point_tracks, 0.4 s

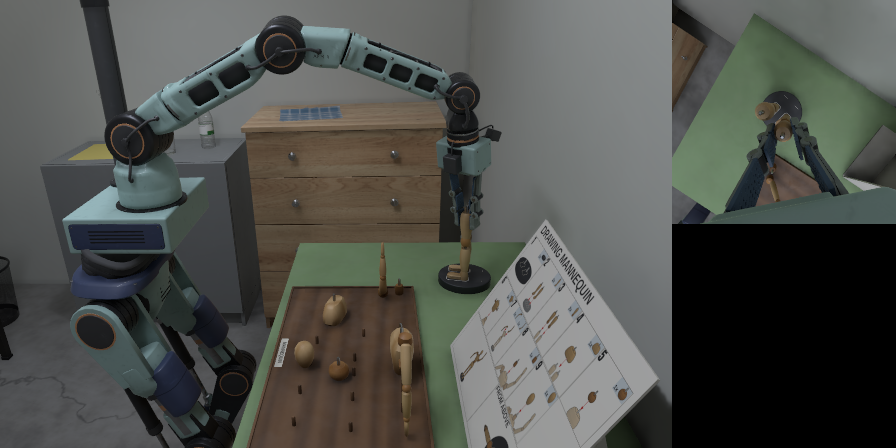R 287 -15 1196, 16 85 50, 69 26 -67, 25. Base. Camera 630, -4 -92 -38
0: (463.5, 166.6, 1.137)
1: (457.4, 213.6, 1.211)
2: (475.0, 218.8, 1.181)
base: (0.000, 0.000, 0.000)

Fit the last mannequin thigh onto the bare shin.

0: (463.2, 169.3, 1.139)
1: (462.1, 217.4, 1.205)
2: (469.9, 219.7, 1.192)
